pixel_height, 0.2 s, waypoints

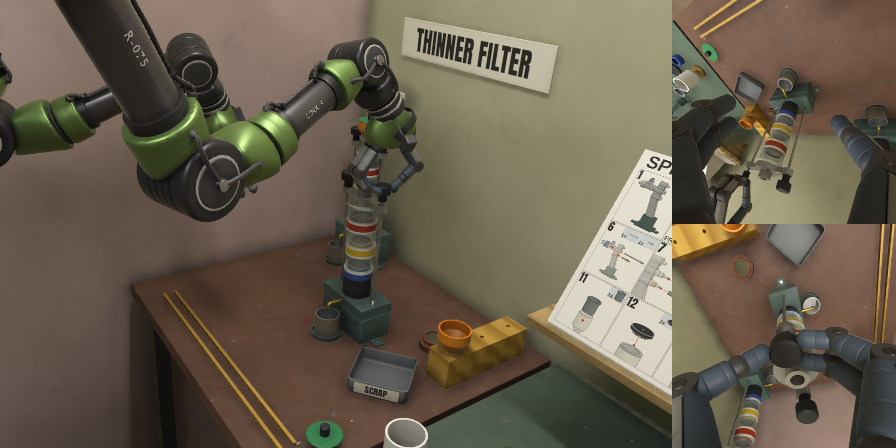R 105 391 992, -1 100 1, -92 -1 -40, 21, tips 0 -19 130, 12 19 130, -12 18 131. L -141 406 1043, 41 89 -21, -7 26 96, 90, tips 0 54 146, 12 -53 147, -12 -53 147. Base. Camera 695, 2 42 91, 100 -5 0

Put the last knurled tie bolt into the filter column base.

R383194299500512500485t500503499i500497498m500498499 L246182288500500500499t500499500i500500500m500500500 B500500500
